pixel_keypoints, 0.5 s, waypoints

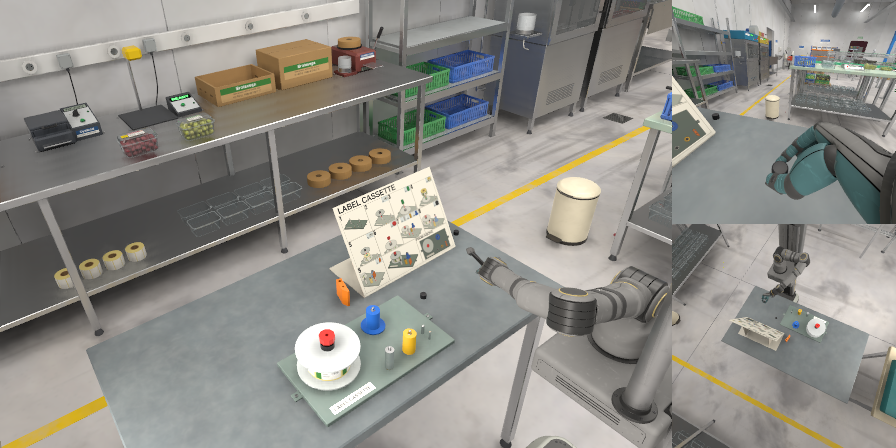R 456 144 1543, -29 33 90, 87 -31 39, 5, tips 13 26 104, 13 50 105, 5 38 53. Base. Camera 1062, -4 -83 -55

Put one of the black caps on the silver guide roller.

R635555477605584459606579461t501512497i502489496m500500500 B500500500
